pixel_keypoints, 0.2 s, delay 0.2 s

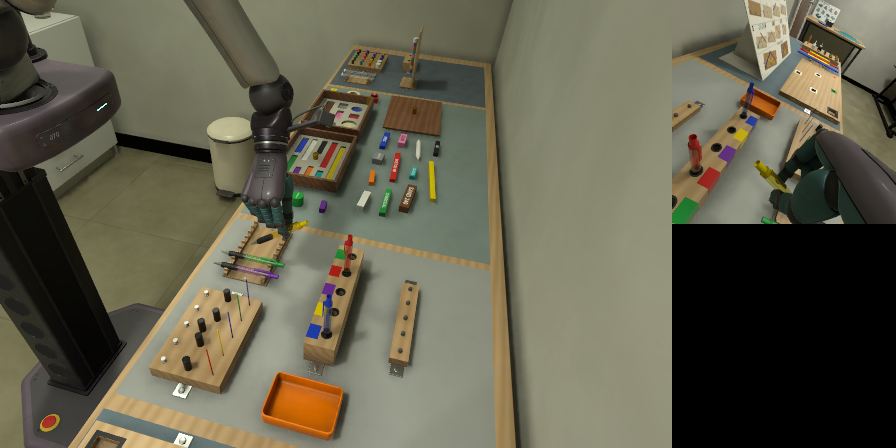R -90 8 787, 18 79 59, -25 61 -75, 0, tips 15 36 124, 16 57 126, 7 45 62, -10 42 56, -22 42 51. Base. Camera 649, 5 -76 -64

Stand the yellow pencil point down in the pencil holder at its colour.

R423430458464509439461517443t502513496i502488496m500500500r500501500l501499501 B500500500
